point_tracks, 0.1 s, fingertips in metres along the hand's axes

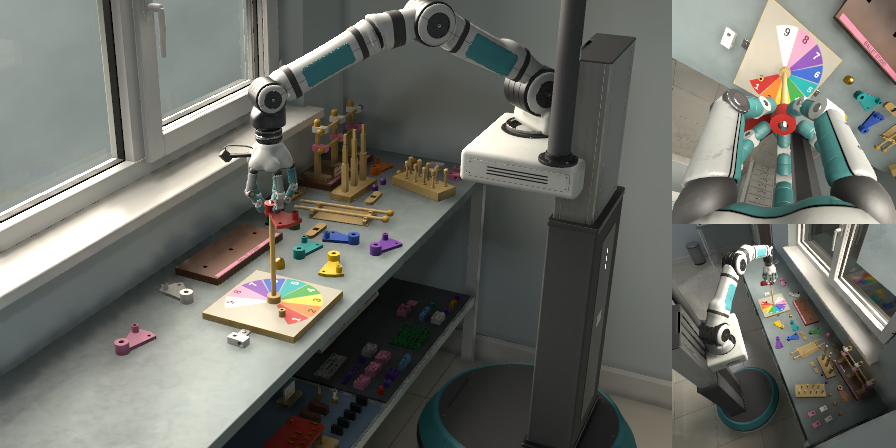R -146 -48 2202, 1 91 40, 74 -28 62, 34, tips 0 -29 146, 19 -7 147, 15 21 147, -12 16 147, -26 -6 147. Base. Camera 1865, 0 -91 -41
0: (268.6, 151.9, 2.154)
1: (261.1, 205.2, 2.186)
2: (279.7, 198.8, 2.219)
3 thumb: (0.000, -0.029, 0.146)
4 index: (0.019, -0.007, 0.147)
5 middle: (0.015, 0.021, 0.147)
6 ring: (-0.012, 0.016, 0.147)
7 little: (-0.026, -0.006, 0.147)
base: (0.000, 0.000, 0.000)

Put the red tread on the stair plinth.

0: (268.9, 153.7, 2.161)
1: (263.5, 206.4, 2.192)
2: (276.9, 202.3, 2.217)
4 index: (0.014, -0.004, 0.145)
6 ring: (-0.008, 0.012, 0.145)
